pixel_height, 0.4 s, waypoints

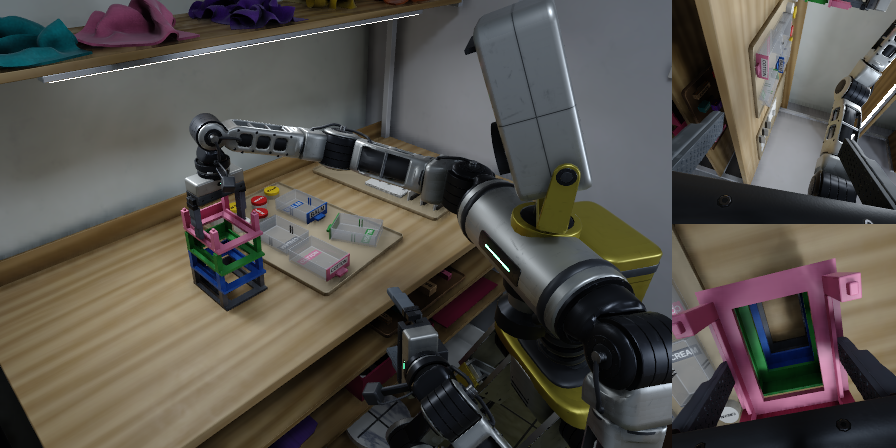R -244 568 909, 0 100 0, -71 0 -70, 95. L 105 592 628, -25 17 95, -4 -99 17, 110. Base. Camera 738, 0 53 85, 100 -1 0

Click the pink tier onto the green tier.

R221230148501500498494 L394323146
